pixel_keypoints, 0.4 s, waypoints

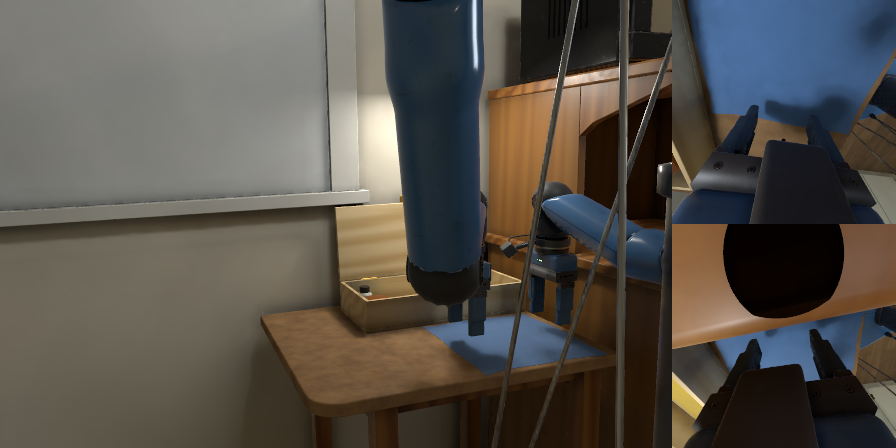R 426 175 1070, 3 99 15, 27 14 -95, 70. L 246 187 1021, 3 99 15, 27 14 -95, 70. Base. Camera 1107, -3 -99 -14

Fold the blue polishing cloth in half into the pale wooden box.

R713544499697622498726642498 L628555499640658498616636498 B500500500
